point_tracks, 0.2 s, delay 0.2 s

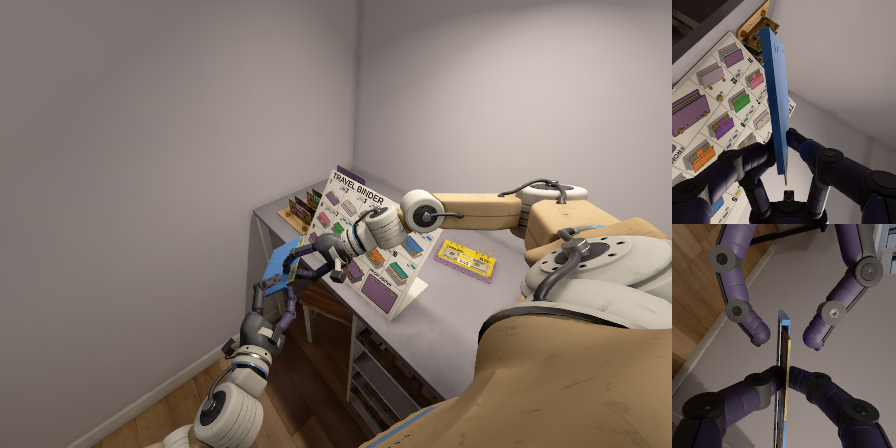R -102 106 563, -85 43 30, -52 -71 -47, 0, tips 0 -5 145, 0 6 146. L -114 131 535, 13 -57 81, -52 -74 -43, 24, tips 0 20 146, 0 -20 147. Base. Head -40 39. Camera 669, 0 -77 -63
0: (335.2, 249.4, 0.527)
1: (292.1, 273.3, 0.568)
2: (286.7, 267.7, 0.559)
3: (0.000, -0.005, 0.145)
4: (0.000, 0.006, 0.146)
10: (260.6, 337.8, 0.438)
11: (275.1, 278.3, 0.526)
12: (287.6, 291.3, 0.545)
13: (0.000, 0.020, 0.146)
14: (0.000, -0.020, 0.147)
base: (0.000, 0.000, 0.000)
head: (-0.701, 0.681)

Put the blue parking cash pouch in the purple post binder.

0: (339.3, 241.8, 0.531)
1: (296.9, 266.1, 0.574)
2: (291.4, 260.8, 0.564)
3: (0.000, 0.023, 0.126)
4: (0.000, -0.035, 0.113)
10: (258.3, 343.9, 0.429)
11: (273.5, 282.4, 0.517)
12: (286.2, 295.4, 0.536)
13: (0.000, 0.021, 0.145)
head: (-0.699, 0.681)
